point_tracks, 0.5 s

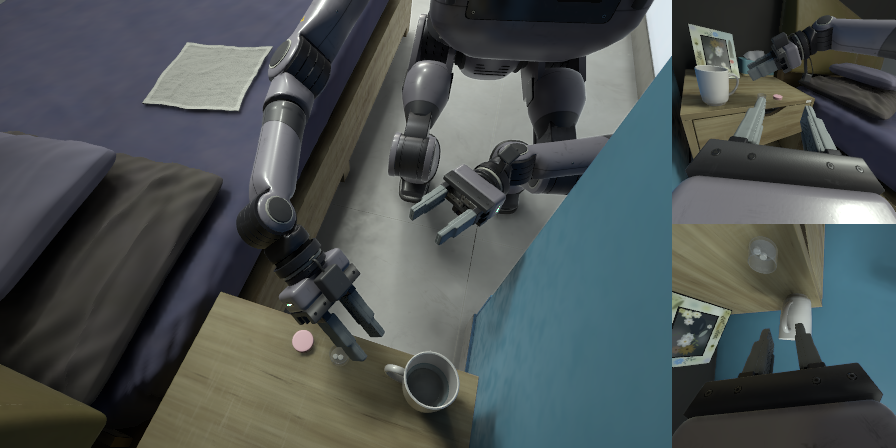R 38 158 497, 61 78 12, 62 -57 55, 32. L 153 -2 598, -81 51 -30, -59 -65 48, 50. Camera 600, -8 -54 -84
0: (308.0, 271.4, 0.483)
1: (351.6, 353.7, 0.483)
2: (373.7, 325.3, 0.511)
10: (479.5, 187.0, 0.634)
11: (413.9, 208.4, 0.615)
12: (444.4, 236.5, 0.581)

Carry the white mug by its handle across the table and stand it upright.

0: (308.0, 272.0, 0.478)
1: (353.2, 354.0, 0.480)
2: (374.4, 324.8, 0.509)
10: (479.4, 187.1, 0.634)
11: (413.9, 208.4, 0.615)
12: (444.5, 236.5, 0.581)
